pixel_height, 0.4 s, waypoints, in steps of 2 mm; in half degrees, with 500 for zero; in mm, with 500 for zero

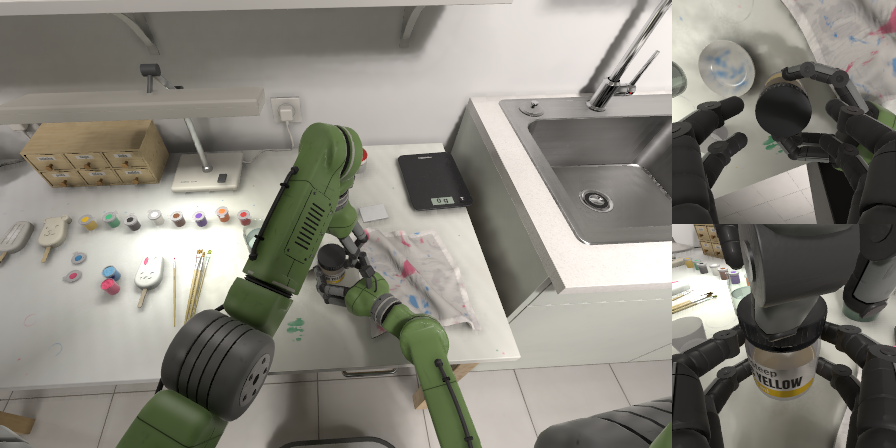R -9 665 388, -63 26 73, 75 0 66, 51, tips 19 -34 146, 18 34 146, -18 33 146, -18 -34 146. L -9 590 387, 0 100 0, 90 0 -44, 70, tips 18 43 147, 18 -43 147, -18 -43 147, -18 43 147. Camera 1498, 0 80 61, 100 0 0

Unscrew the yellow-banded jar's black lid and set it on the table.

R331266417500500500485t500525493i500464487m500465487r500537487 L330249452500500500490t500494499i500507499m500507499r500493500
